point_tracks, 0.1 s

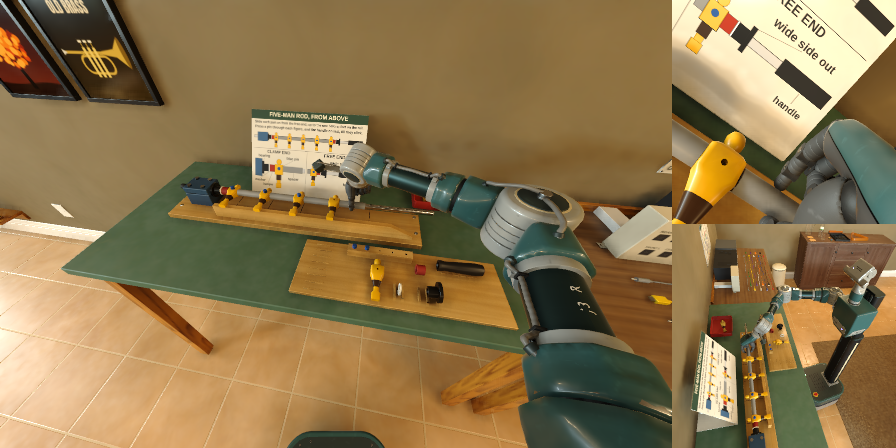R 53 -70 723, -1 72 69, 16 -68 71, 15, tips 16 25 124, 16 64 126, 7 45 63, -10 43 56, -22 42 51. Base. Head 0 44. Camera 529, 0 -72 -70
0: (354.2, 168.3, 0.640)
1: (350.9, 204.8, 0.710)
2: (352.1, 198.1, 0.735)
3: (0.016, 0.025, 0.124)
4: (0.016, 0.064, 0.126)
5: (0.007, 0.045, 0.063)
6: (-0.010, 0.043, 0.056)
7: (-0.022, 0.042, 0.051)
base: (0.000, 0.000, 0.000)
head: (-0.001, 0.768)

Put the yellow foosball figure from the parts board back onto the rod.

0: (354.3, 161.3, 0.624)
1: (351.1, 201.0, 0.688)
2: (352.7, 191.3, 0.725)
3: (0.015, 0.013, 0.124)
4: (0.015, 0.078, 0.125)
5: (0.007, 0.045, 0.067)
6: (-0.010, 0.041, 0.062)
7: (-0.022, 0.041, 0.055)
